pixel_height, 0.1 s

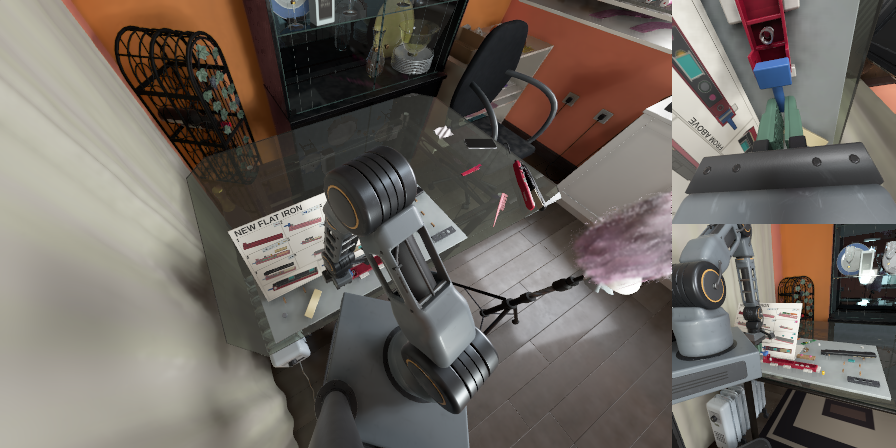R 5 763 257, -1 100 1, 47 1 -88, 6. Base. Head 12 58. Camera 828, 0 85 53, 100 0 0

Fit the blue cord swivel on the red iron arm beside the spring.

R336277064499500499494 B500500500
